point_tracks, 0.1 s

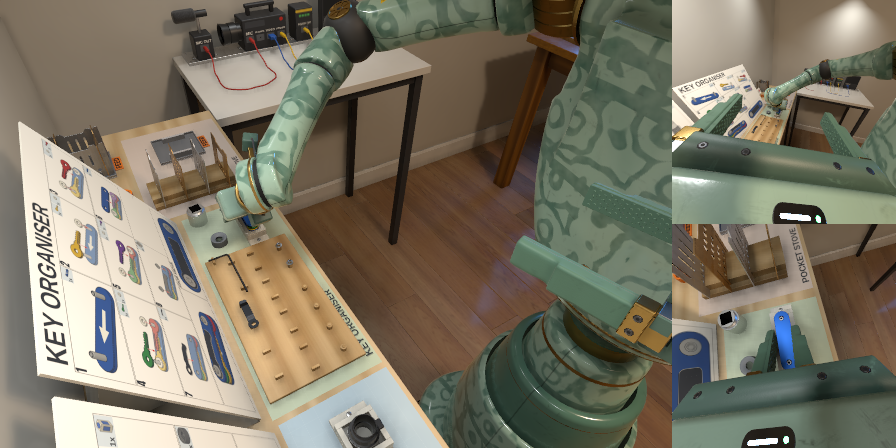R -169 -30 810, -33 13 93, 88 -33 36, 21. L 176 1 326, -67 -46 58, 74 -36 57, 110. Base. Camera 577, 1 -73 -69
0: (254.5, 194.2, 0.698)
1: (233.7, 210.1, 0.803)
2: (254.6, 203.2, 0.818)
10: (770.4, 319.4, 0.256)
11: (603.8, 196.5, 0.363)
12: (527.7, 259.4, 0.289)
base: (0.000, 0.000, 0.000)

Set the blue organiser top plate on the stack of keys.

0: (255.0, 194.0, 0.699)
1: (230.3, 211.3, 0.801)
2: (258.8, 201.9, 0.821)
10: (770.4, 319.2, 0.256)
11: (603.8, 196.4, 0.363)
12: (527.8, 259.2, 0.289)
